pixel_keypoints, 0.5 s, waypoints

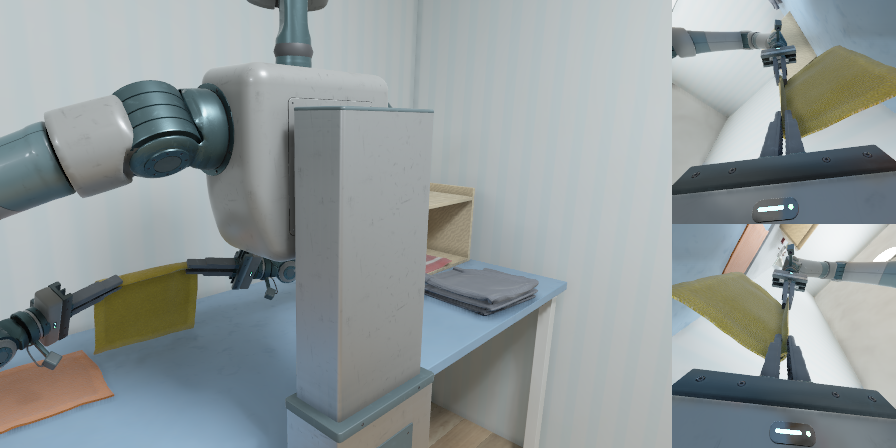R -361 106 1171, -85 -6 -53, 40 -73 -55, 10. L -492 132 1041, 49 -34 80, -39 74 55, 5. Base. Camera 563, 1 -98 -22

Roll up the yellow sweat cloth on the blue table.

R398563512352559504356554505 L225625515275583504278580505 B500500500
